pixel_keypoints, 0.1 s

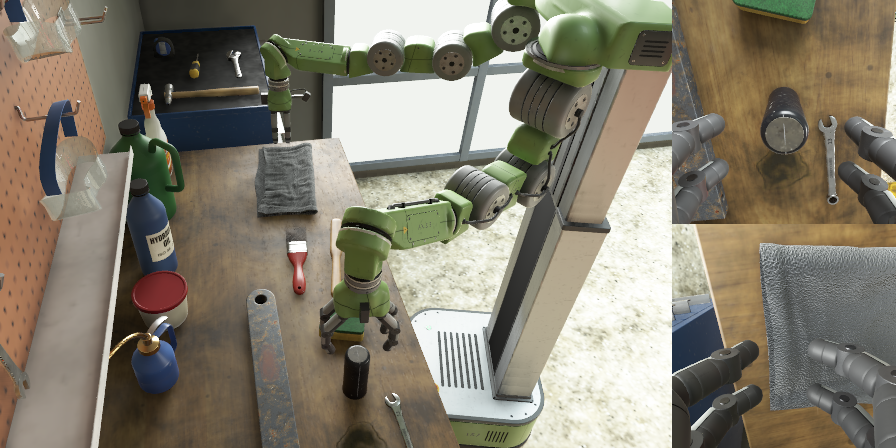R -165 -269 1658, -1 83 56, 11 56 -82, 34, tips 18 -25 147, 18 25 146, -18 25 146, -18 -25 147. L 39 203 980, -2 75 66, 100 -4 7, 84, tips 19 50 147, 18 -50 147, -18 -50 147, -18 50 147. Camera 952, 3 -75 -66

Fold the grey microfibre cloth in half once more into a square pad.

R443313502i500500500m500500500r500499500 L524601500550665500490669500t500500500i500500500m500500500r500500500
